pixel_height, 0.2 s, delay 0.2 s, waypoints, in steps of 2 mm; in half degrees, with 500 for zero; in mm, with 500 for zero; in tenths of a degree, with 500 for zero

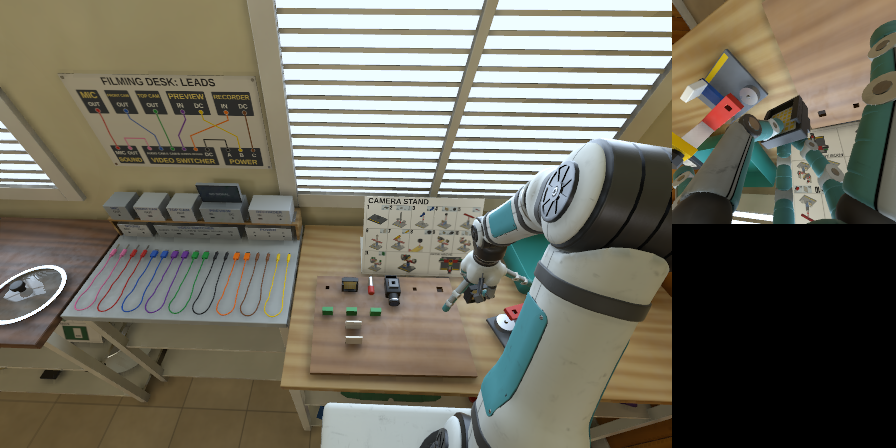R 403 719 459, 23 97 5, -20 0 98, 13, tips 0 -15 147, 113 -37 128, 8 12 148, -9 12 149, -117 -38 125. Base. Camera 1720, 0 71 70, 100 0 0

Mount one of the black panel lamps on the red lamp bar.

R520293507500503499488t500516490i502499498m495488494r506488494l500500500 B500500500
